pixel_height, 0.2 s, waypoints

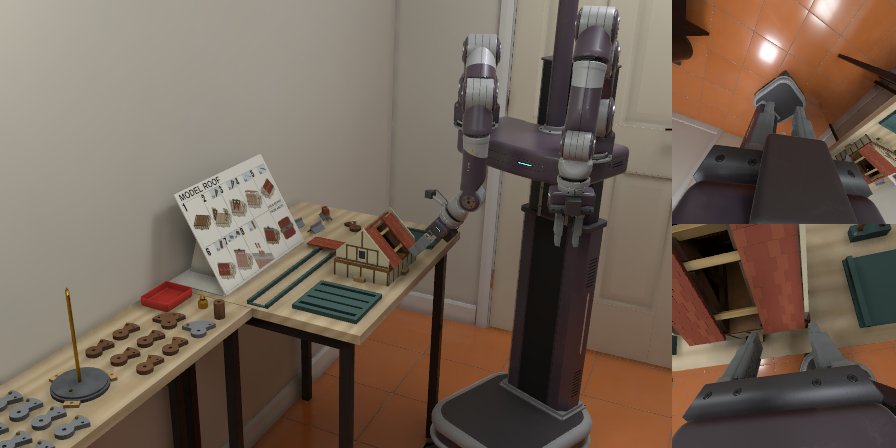R 242 881 2028, -57 77 30, 45 -1 89, 66. L 528 690 1624, 1 100 3, -99 1 15, 28. Base. Camera 948, 0 37 93, 100 0 0

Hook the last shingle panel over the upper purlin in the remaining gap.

R416232107501504487500 L565239258500500500500 B500500500
